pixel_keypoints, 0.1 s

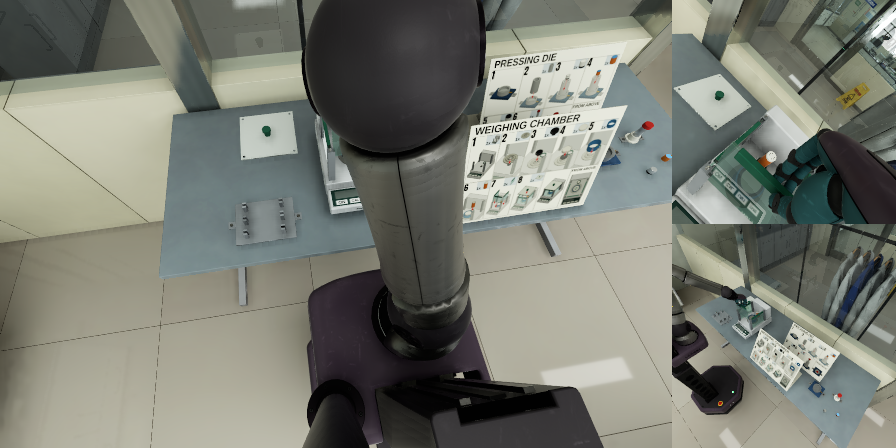R 65 -251 712, 0 41 91, -36 -85 38, 4, tips 15 36 124, 22 56 126, 4 53 125, -13 50 122, -28 51 109. Base. Camera 846, 0 -43 -91

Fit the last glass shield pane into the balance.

R534287538529353534526346530t500518493i498488495m500496497r501498499l500500500 B500500500
